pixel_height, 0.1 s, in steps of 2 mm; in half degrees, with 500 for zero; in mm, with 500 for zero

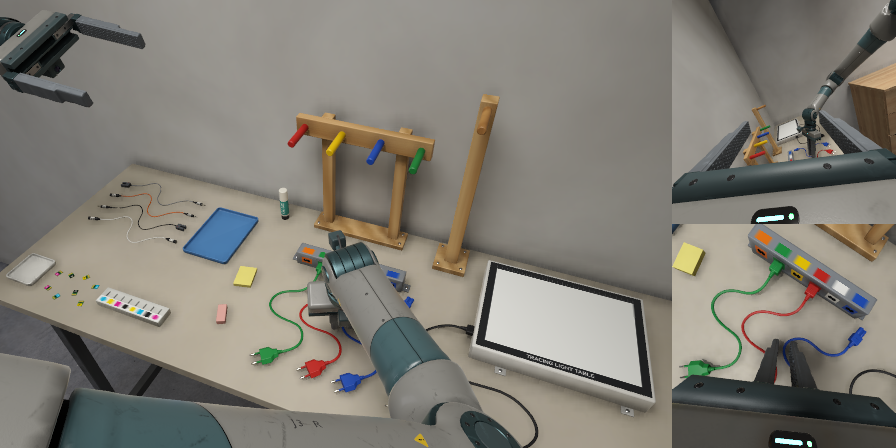R 15 755 546, -3 94 34, 100 1 7, 20. L -345 308 691, 93 7 -35, -36 26 -90, 128. Camera 1571, 0 67 74, 100 0 0

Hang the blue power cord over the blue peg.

R341321408500500500480 L109066632
